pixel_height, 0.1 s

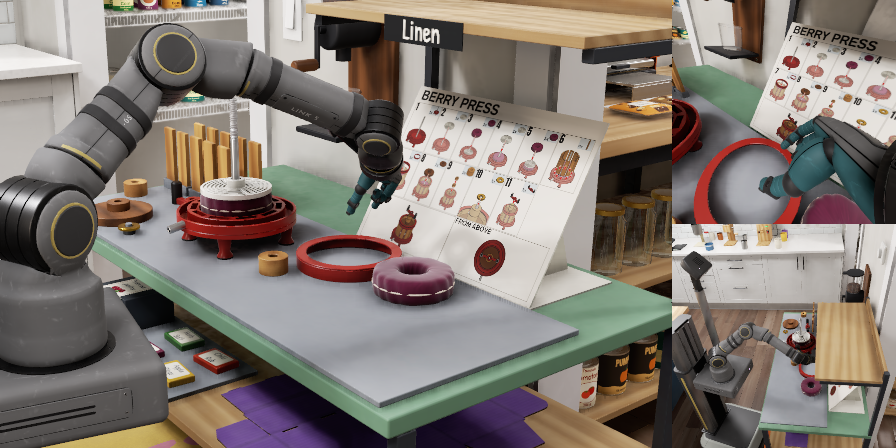R 46 441 1499, -43 84 33, 68 6 73, 30, tips 13 10 105, 13 68 105, 5 36 62. Base. Camera 558, 0 30 95, 100 0 0

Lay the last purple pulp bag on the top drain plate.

R399223100500506502501t500500500i500500500m500500500
